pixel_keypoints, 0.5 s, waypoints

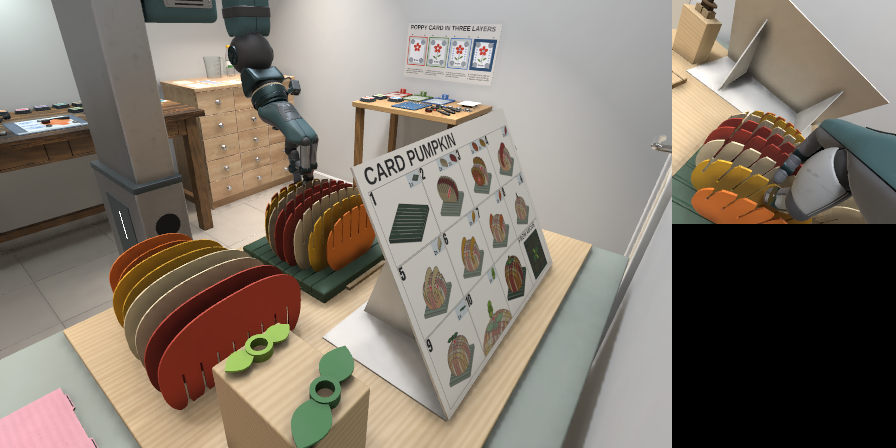R -64 -84 698, 1 89 46, 65 34 -68, 1, tips 15 35 124, 16 58 125, 7 44 71. Base. Camera 1246, 1 -88 -47

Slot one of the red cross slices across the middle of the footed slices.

R467311477465413471474417466t500499500i500501500m500500504 B500500500
